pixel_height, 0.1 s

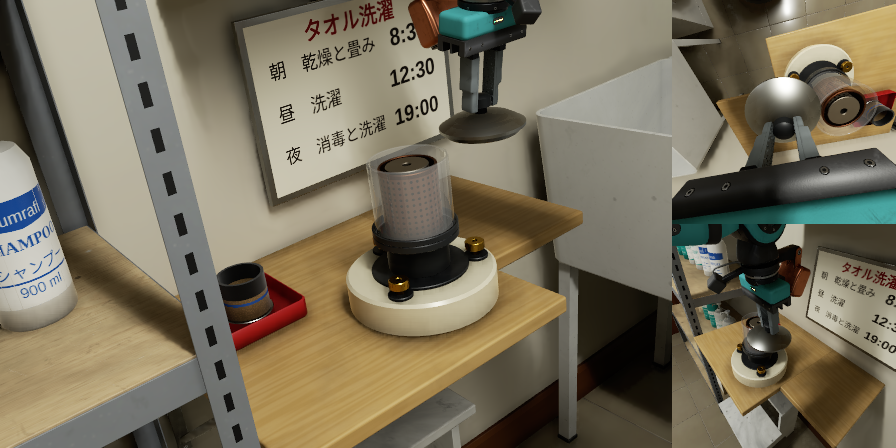R 151 252 914, -9 99 13, -81 0 -59, 27. Camera 518, -6 40 91, 99 16 0

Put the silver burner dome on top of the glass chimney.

R441105271500500500489
